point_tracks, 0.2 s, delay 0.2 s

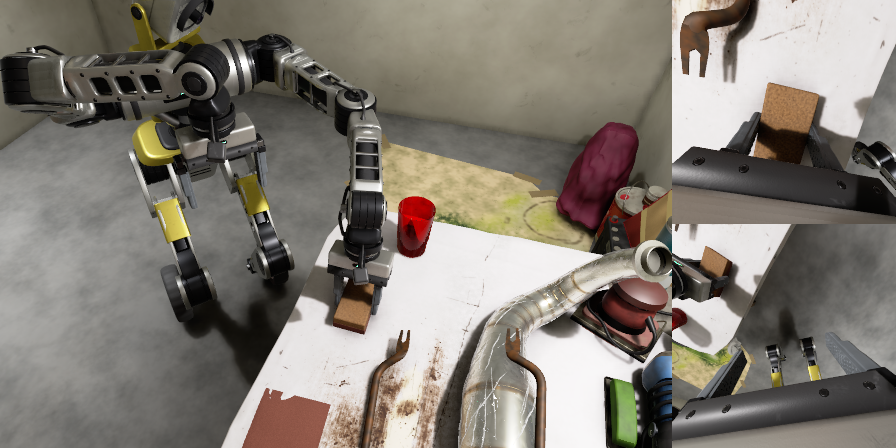R -181 -59 806, 1 72 70, -89 32 -32, 110. L 39 151 920, -5 84 54, -95 -21 23, 61. Camera 772, -1 -72 -70
0: (213.6, 126.5, 0.722)
1: (263.3, 176.6, 0.827)
2: (188.5, 199.6, 0.785)
10: (360.8, 251.2, 0.855)
11: (335.5, 296.5, 0.929)
12: (376.0, 307.0, 0.911)

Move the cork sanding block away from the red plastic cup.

10: (361.4, 251.5, 0.855)
11: (329.5, 295.1, 0.932)
12: (382.5, 309.0, 0.909)
